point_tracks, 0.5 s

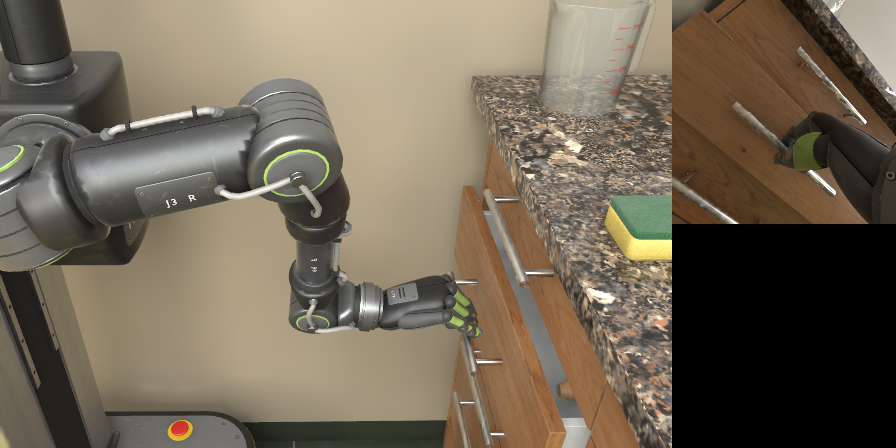R 176 136 884, 71 58 41, 71 -59 -39, 0, tips 16 45 113, 25 64 113, 7 57 115, -11 60 112, -28 71 99. Camera 641, 0 -83 -56
0: (404.2, 273.4, 0.835)
1: (455.5, 323.9, 0.888)
2: (466.7, 316.3, 0.880)
3: (0.016, 0.045, 0.113)
4: (0.025, 0.064, 0.113)
5: (0.007, 0.057, 0.115)
6: (-0.011, 0.060, 0.112)
7: (-0.028, 0.071, 0.099)

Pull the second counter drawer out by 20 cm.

0: (333.9, 274.0, 0.835)
1: (389.3, 324.6, 0.888)
2: (400.1, 316.8, 0.880)
3: (0.023, 0.082, 0.090)
4: (0.023, 0.045, 0.107)
5: (0.006, 0.045, 0.109)
6: (-0.011, 0.052, 0.109)
